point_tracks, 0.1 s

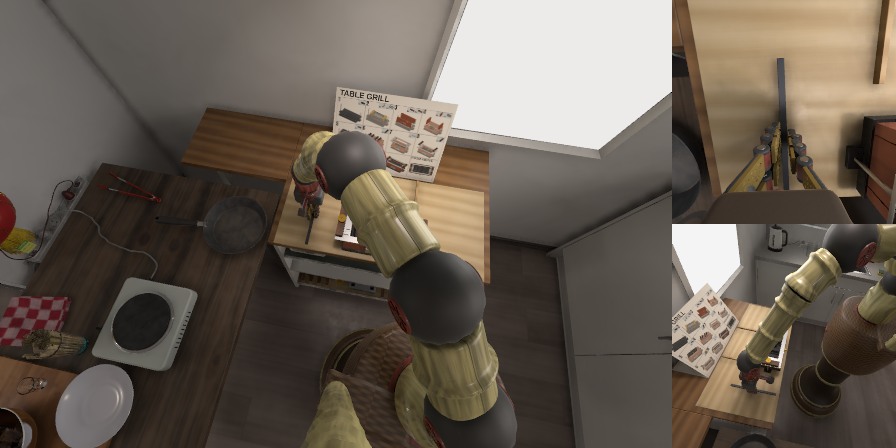R -85 -38 1128, 1 41 91, 98 17 -8, 10. Base. Camera 1045, 0 -41 -91
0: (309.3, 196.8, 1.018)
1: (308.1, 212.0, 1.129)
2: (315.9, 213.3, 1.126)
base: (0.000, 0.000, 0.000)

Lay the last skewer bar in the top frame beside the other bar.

0: (309.2, 194.6, 1.004)
1: (309.4, 210.4, 1.114)
2: (314.7, 211.3, 1.112)
